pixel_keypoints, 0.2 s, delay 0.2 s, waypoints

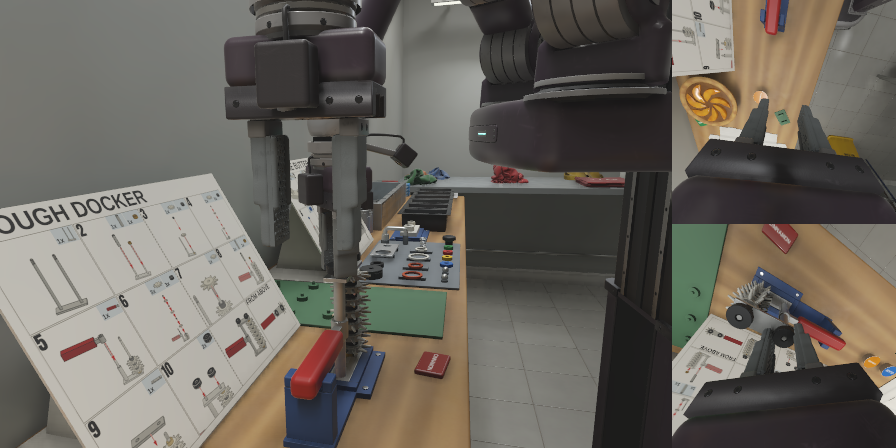R 4 49 571, 2 98 19, 41 17 -90, 29. L -17 2 312, 2 98 20, 96 4 -27, 42. Base. Camera 326, -2 -98 -19

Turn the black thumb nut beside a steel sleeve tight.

R499414500508550495492563504 L469229498519507499434501500 B500500500
